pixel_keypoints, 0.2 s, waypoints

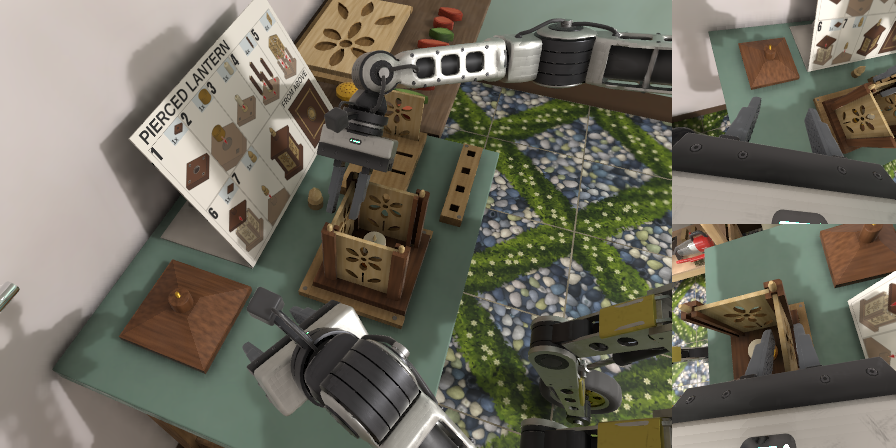R 12 -25 777, -22 95 23, -93 -28 23, 26. L -69 128 576, -46 -1 89, 75 -54 38, 58. Base. Camera 746, -2 -60 -80

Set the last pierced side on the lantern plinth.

R525354490 L484702500 B500500500
